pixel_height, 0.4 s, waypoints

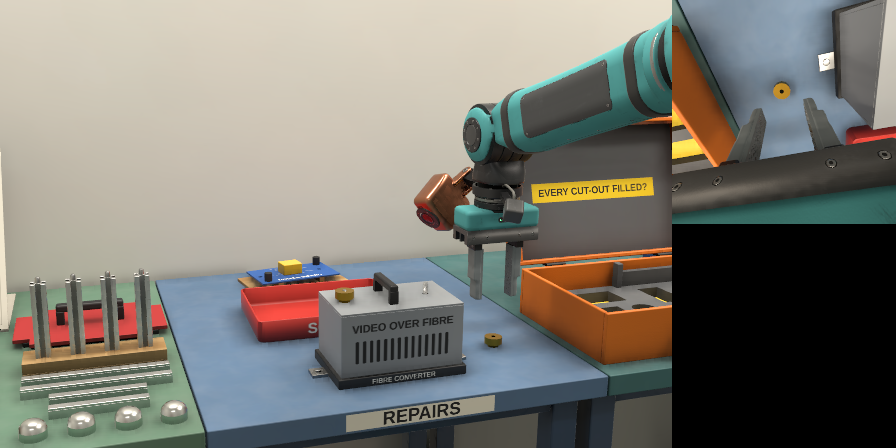R 226 365 1162, 0 100 0, -95 0 -30, 44. Camera 454, 0 23 97, 100 0 0

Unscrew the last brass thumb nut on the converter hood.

R453257142500547500500
